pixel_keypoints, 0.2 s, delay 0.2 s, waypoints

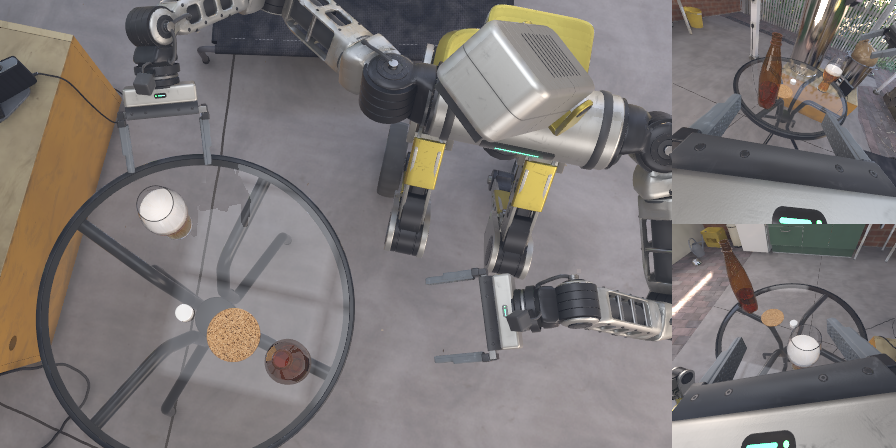R -268 -102 1254, 7 95 29, -98 12 -17, 110. L 159 148 1213, -93 15 32, -9 -98 19, 110. Camera 2178, 0 -20 -98

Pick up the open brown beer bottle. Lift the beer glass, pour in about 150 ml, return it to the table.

R307296564358393548281412555 L624655565546611550557730551
